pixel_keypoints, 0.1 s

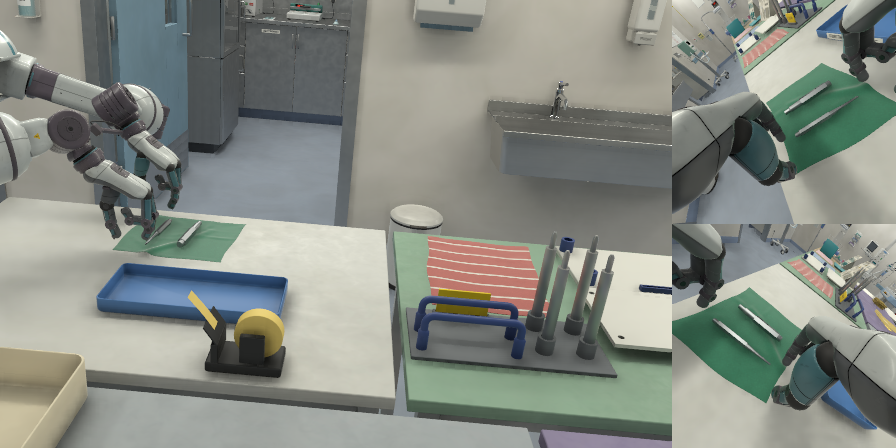R -450 16 1400, -8 92 39, 100 6 7, 25, tips 21 27 153, 22 89 155, 8 54 93. L -439 -60 1585, -8 92 39, -98 -14 13, 25, tips 22 -27 153, 22 -89 155, 9 -54 93. Base. Camera 1459, 8 -92 -39

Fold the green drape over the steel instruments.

R292442507283517507306518507t500500500i500500500m501500500 L325404503317470503334474503t500500500i500500500m500500501 B500500500
